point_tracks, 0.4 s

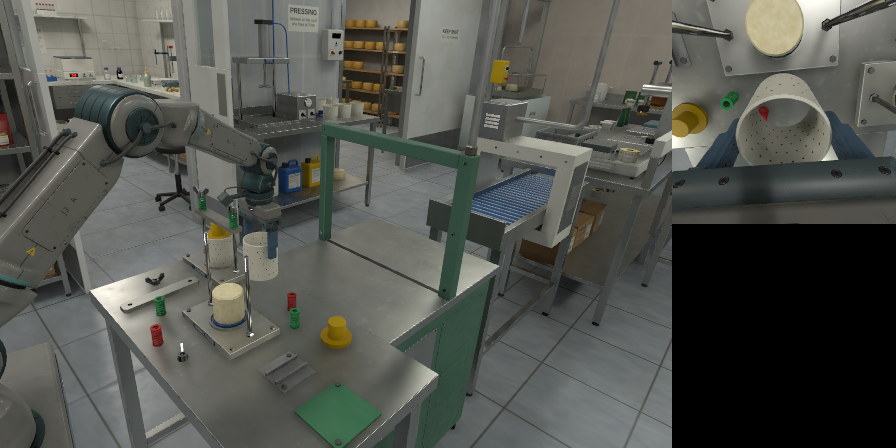R -186 56 1062, -5 91 40, -71 -32 63, 83. Base. Camera 663, 4 -92 -40
0: (258.2, 200.2, 1.013)
1: (272.4, 253.4, 1.029)
2: (247.5, 238.8, 1.094)
base: (0.000, 0.000, 0.000)

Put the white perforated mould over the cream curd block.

0: (231.2, 206.5, 0.960)
1: (246.0, 262.2, 0.977)
2: (222.3, 246.9, 1.040)
